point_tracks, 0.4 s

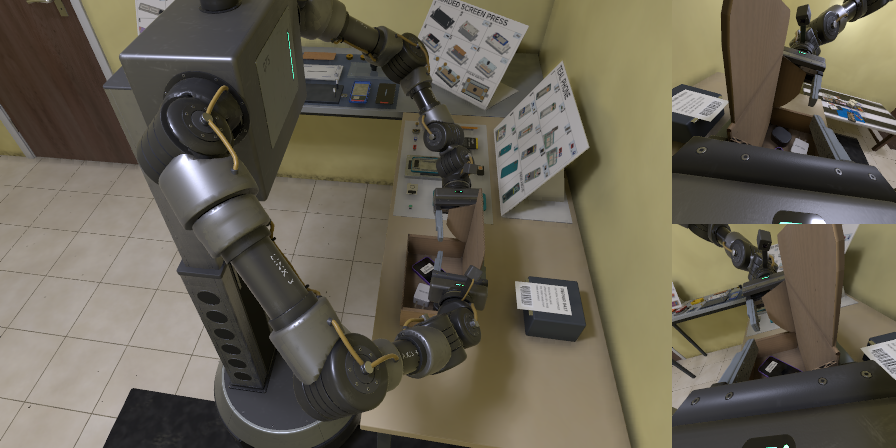R 273 81 1013, 26 -56 78, 96 15 -21, 77. L 286 28 1063, -8 86 -51, -99 -3 11, 77. Base. Camera 981, -5 -68 -73
0: (456.0, 297.5, 0.919)
1: (436.8, 256.2, 1.023)
2: (482.0, 263.7, 1.003)
10: (456.1, 192.0, 1.123)
11: (437.6, 234.3, 1.068)
12: (480.6, 235.6, 1.057)
base: (0.000, 0.000, 0.000)

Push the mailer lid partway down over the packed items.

0: (449.9, 297.6, 0.925)
1: (432.6, 257.0, 1.031)
2: (477.7, 263.1, 1.005)
10: (451.1, 193.2, 1.127)
11: (433.5, 236.1, 1.072)
12: (476.5, 235.6, 1.059)
